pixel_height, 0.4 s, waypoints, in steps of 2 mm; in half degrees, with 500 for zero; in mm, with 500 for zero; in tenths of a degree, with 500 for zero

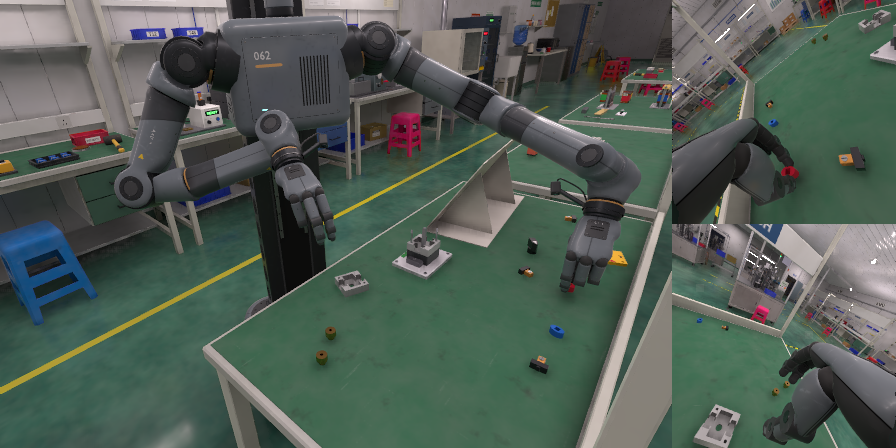R -44 329 620, 22 96 -18, 25 -23 -94, 61, tips 17 8 124, 27 85 125, 6 85 125, -13 40 67. L 440 454 588, 0 100 0, 58 0 81, 2, tips 16 -32 123, 24 -57 125, 6 -44 67, -13 -40 59. Base. Camera 1163, -2 46 89, 100 5 0

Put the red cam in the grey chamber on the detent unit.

R320228417500500500501t500500500i500500500m500500500r500500499 L544266367489524489498t502491498i499509497m500500497r500499498 B500500500
